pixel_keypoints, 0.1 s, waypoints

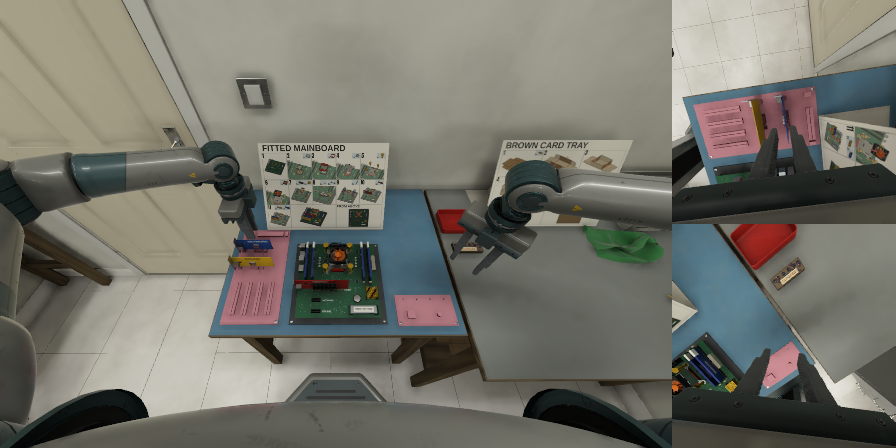R 331 95 619, 0 61 79, 71 56 -43, 50. L -255 23 740, 0 62 79, 0 -79 62, 22. Base. Head 0 52. Camera 720, 0 -61 -79

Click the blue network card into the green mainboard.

R652514500616542500641568500 L401470509415501508412517508 B500500500 E502497
